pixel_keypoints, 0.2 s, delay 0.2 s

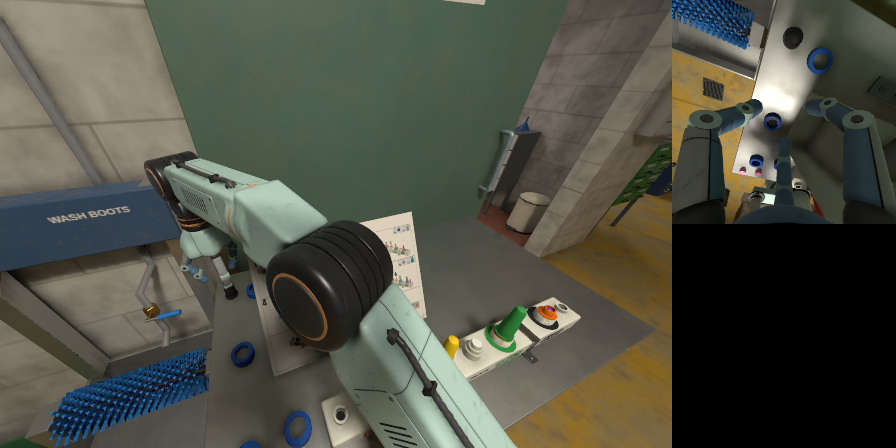R -277 123 537, 0 83 56, 98 -12 17, 57, tips 0 -36 147, 31 18 147, -32 18 147. Base. Camera 574, 0 -83 -56

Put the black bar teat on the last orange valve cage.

R382511621382567610409562604t500500500i500500500m500500500
